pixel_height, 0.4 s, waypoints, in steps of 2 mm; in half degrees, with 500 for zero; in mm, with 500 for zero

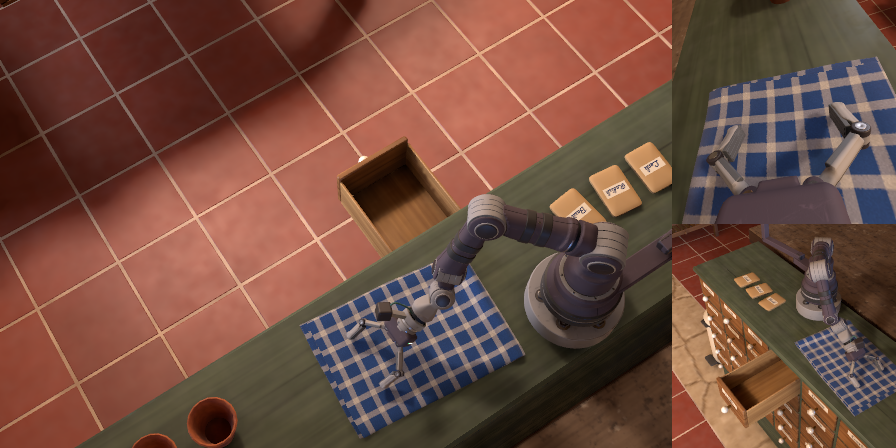R 4 1564 456, -69 57 -44, -54 0 84, 92. Camera 2452, -3 91 42, 100 3 0

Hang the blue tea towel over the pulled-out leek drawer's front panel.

R364362439500500500500
